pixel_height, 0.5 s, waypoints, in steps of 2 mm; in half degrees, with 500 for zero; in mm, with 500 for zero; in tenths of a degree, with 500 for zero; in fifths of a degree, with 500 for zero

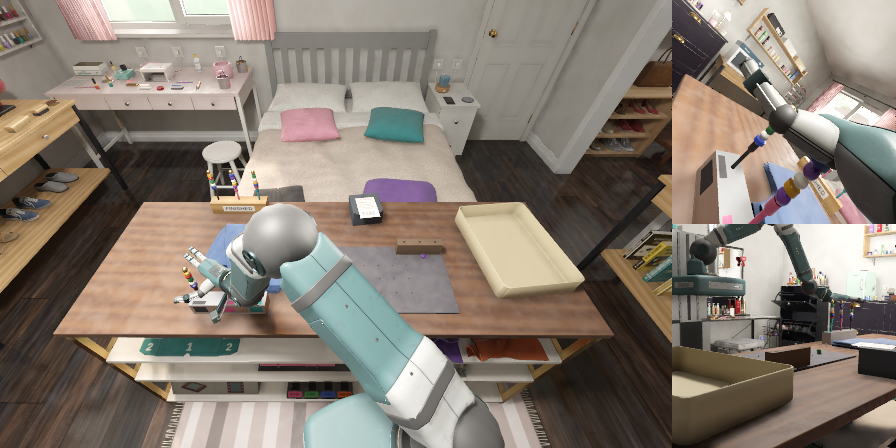R -367 732 488, -36 88 30, -68 -47 57, 90, tips 117 43 38, 27 142 98, 4 153 102. Base. Head -8 47. Camera 1680, 0 71 70, 100 0 0

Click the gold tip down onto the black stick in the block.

R210277474500500500499t500500500m500500500 B500500500
